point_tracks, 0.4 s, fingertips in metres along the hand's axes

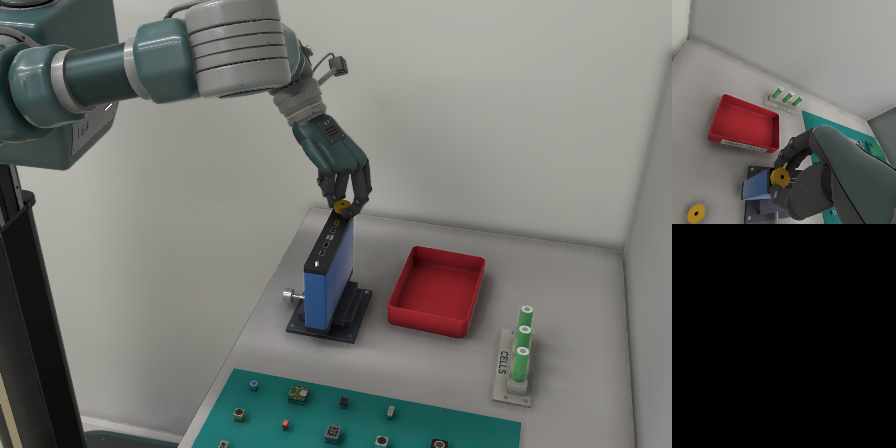R 9 -30 1196, -1 84 54, 75 36 -55, 16, tips 14 32 124, 24 63 125, 5 63 124, -9 41 58, -21 40 52. Base. Camera 1568, 0 -84 -54
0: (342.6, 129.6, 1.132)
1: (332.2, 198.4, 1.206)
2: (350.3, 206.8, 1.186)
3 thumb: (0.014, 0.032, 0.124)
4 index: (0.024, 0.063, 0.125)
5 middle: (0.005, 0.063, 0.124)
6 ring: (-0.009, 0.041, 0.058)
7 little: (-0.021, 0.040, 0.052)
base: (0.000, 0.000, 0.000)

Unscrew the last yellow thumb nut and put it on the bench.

0: (342.2, 127.7, 1.129)
1: (334.1, 201.2, 1.193)
2: (348.4, 200.6, 1.195)
3 thumb: (0.016, 0.051, 0.117)
4 index: (0.022, 0.055, 0.122)
5 middle: (0.005, 0.054, 0.121)
6 ring: (-0.010, 0.041, 0.057)
